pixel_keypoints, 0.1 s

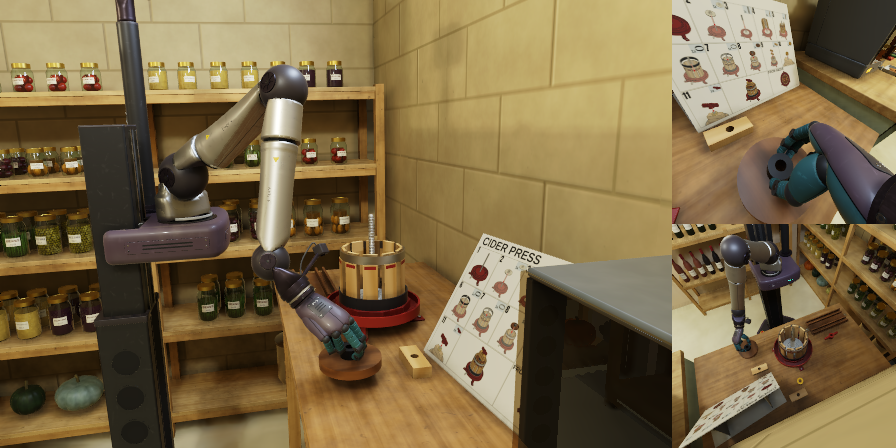R 27 251 968, 34 82 46, 67 13 -73, 32, tips 15 22 124, 23 70 125, 7 69 125, -10 40 60, -21 40 54. Base. Camera 515, -3 -98 -20

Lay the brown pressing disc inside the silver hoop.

R497561512507626508521632523t501513497i499494498m499493498r500500498l500500498
